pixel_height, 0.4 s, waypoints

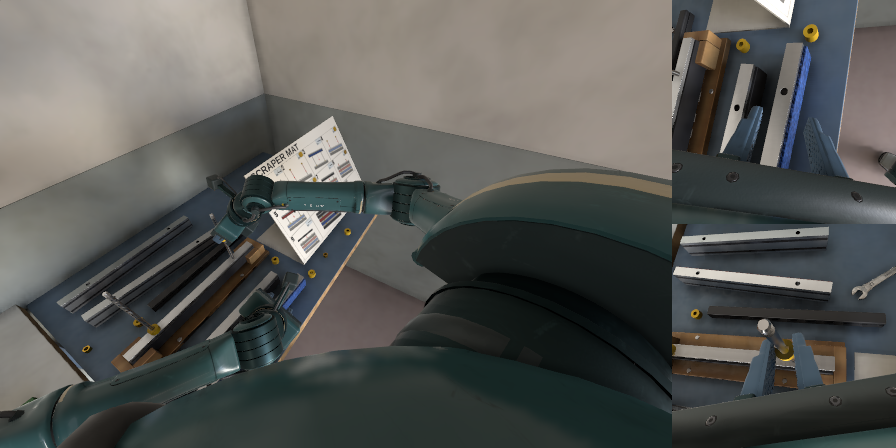R -287 455 412, -65 74 16, 24 0 97, 20. L -132 531 261, -9 77 64, 76 47 -46, 46. Base. Camera 605, 0 71 70, 100 0 0

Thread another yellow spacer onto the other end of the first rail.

R229249086500500500494 L278304073
